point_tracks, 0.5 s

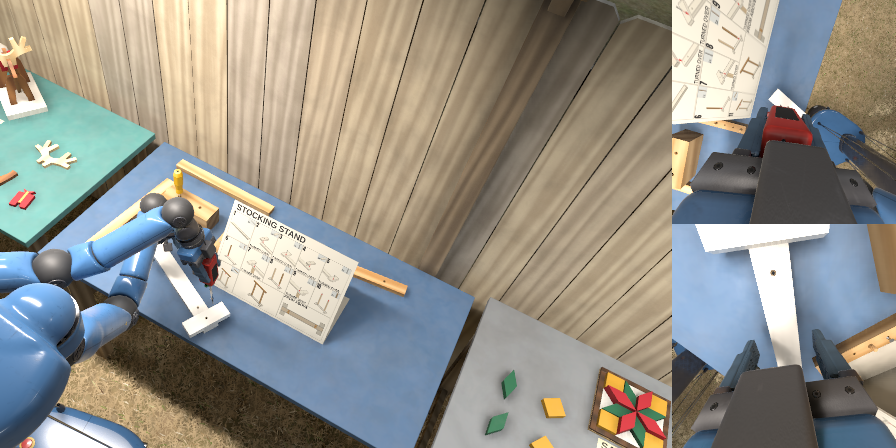R -545 82 1743, -13 60 79, 77 -44 46, 77. L -340 124 1481, 17 68 72, -36 72 -59, 46. Base. Camera 1544, 15 -62 -77
0: (158.0, 226.4, 1.648)
1: (148.5, 256.0, 1.720)
2: (176.7, 241.8, 1.765)
10: (192.5, 239.9, 1.395)
11: (202.4, 278.7, 1.461)
12: (214.6, 259.7, 1.500)
base: (0.000, 0.000, 0.000)

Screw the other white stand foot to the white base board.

0: (158.9, 225.0, 1.652)
1: (147.8, 254.8, 1.721)
2: (176.4, 241.9, 1.768)
10: (192.0, 252.8, 1.420)
11: (198.8, 290.2, 1.485)
12: (211.0, 275.3, 1.519)
